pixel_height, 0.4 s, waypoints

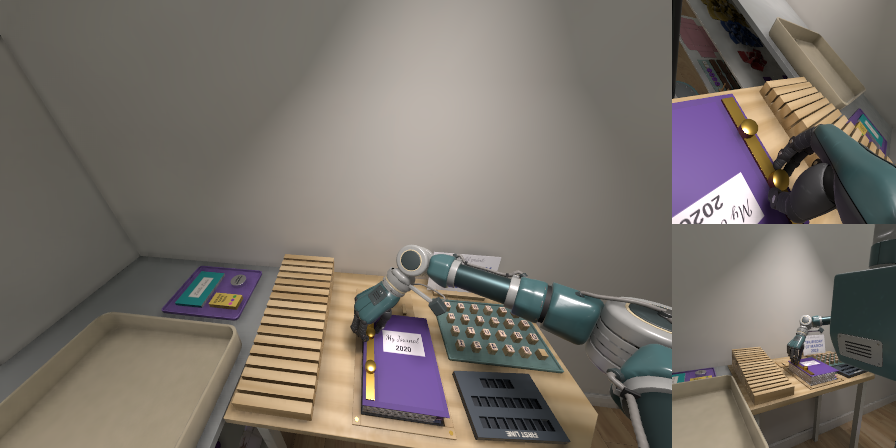R 87 542 326, 0 100 0, -93 0 -36, 20, tips 15 29 124, 24 64 125, 7 63 126, -10 41 66, -22 39 60. Base. Camera 613, 0 55 84, 100 0 0

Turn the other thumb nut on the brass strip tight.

R370331070500500500481t503529488i498488495m498487492r500500497l501500497 B500500499
